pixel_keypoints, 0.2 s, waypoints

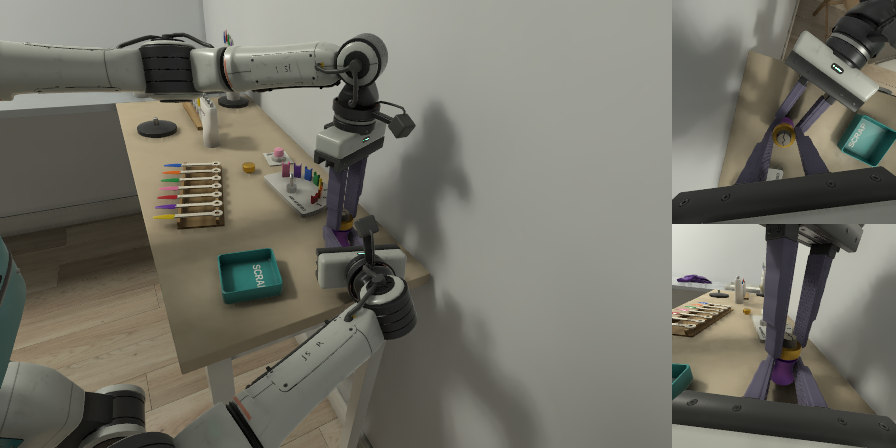R 5 17 693, -23 -33 92, 97 -4 23, 32. L 11 -15 660, -10 81 58, -58 43 -69, 40. Base. Camera 437, 10 -81 -58

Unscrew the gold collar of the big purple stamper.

R518552500496512505506511495 L514394500505491520506482482
